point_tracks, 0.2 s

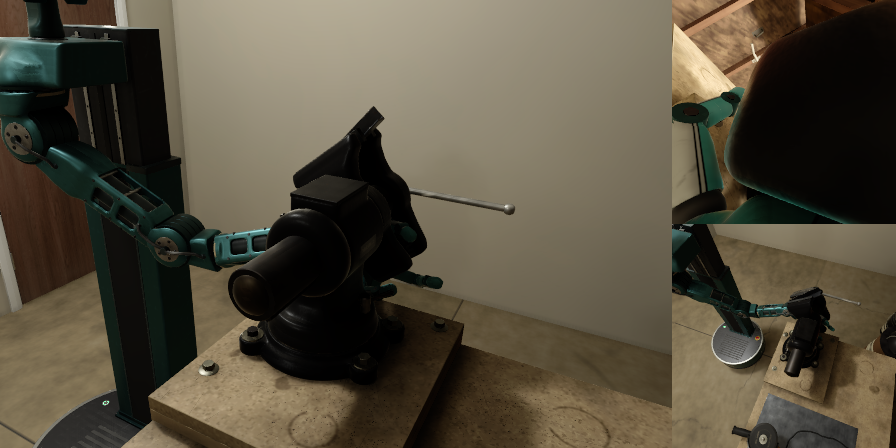R 111 69 755, 50 5 -86, -78 -41 -48, 84, tips 0 -55 152, 44 25 154, -40 23 153. Camera 1372, 3 -92 -38
0: (364.4, 259.8, 0.858)
1: (431.7, 280.7, 0.780)
2: (383.2, 255.8, 0.730)
3: (0.000, -0.055, 0.152)
4: (0.044, 0.025, 0.154)
5: (-0.040, 0.023, 0.153)

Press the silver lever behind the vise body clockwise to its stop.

0: (364.4, 261.2, 0.857)
1: (438.6, 283.6, 0.784)
2: (374.5, 252.2, 0.721)
4: (0.058, 0.033, 0.151)
5: (-0.065, 0.038, 0.149)
